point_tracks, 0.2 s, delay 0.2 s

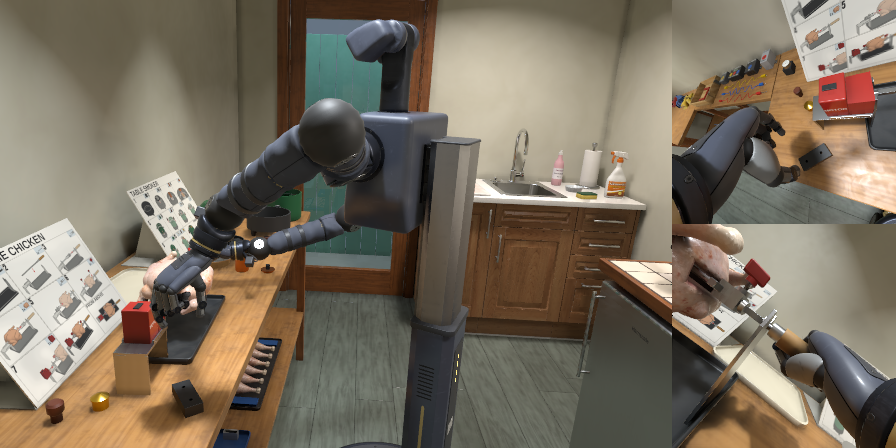R -450 131 1441, -77 63 4, -60 -71 -36, 0, tips 48 81 83, 20 39 66, 6 37 64, -9 36 64, -20 32 58. L -296 177 909, 4 95 32, 85 -20 49, 36, tips 15 -12 124, 15 -81 125, 6 -44 74, -10 -40 66, -22 -39 60. Base. Camera 613, 4 -96 -27
0: (216.7, 241.1, 1.436)
1: (188.8, 268.4, 1.444)
2: (184.1, 264.0, 1.437)
3: (0.048, 0.081, 0.083)
4: (0.020, 0.039, 0.066)
5: (0.006, 0.037, 0.064)
6: (-0.009, 0.036, 0.064)
7: (-0.020, 0.032, 0.058)
10: (171.3, 257.6, 0.871)
11: (194.8, 311.5, 0.923)
12: (165.5, 320.0, 0.896)
13: (0.015, -0.012, 0.124)
14: (0.015, -0.081, 0.125)
15: (0.006, -0.044, 0.074)
16: (-0.010, -0.040, 0.066)
17: (-0.022, -0.039, 0.060)
base: (0.000, 0.000, 0.000)

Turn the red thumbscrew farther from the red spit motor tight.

0: (217.3, 240.5, 1.437)
1: (189.2, 268.0, 1.443)
2: (184.5, 263.4, 1.436)
3: (0.046, 0.087, 0.076)
4: (0.021, 0.040, 0.060)
5: (0.008, 0.040, 0.060)
6: (-0.010, 0.039, 0.062)
7: (-0.019, 0.035, 0.056)
10: (174.6, 299.1, 0.886)
11: (197.5, 349.5, 0.939)
12: (169.4, 359.4, 0.911)
17: (-0.021, -0.039, 0.060)
base: (0.000, 0.000, -0.001)
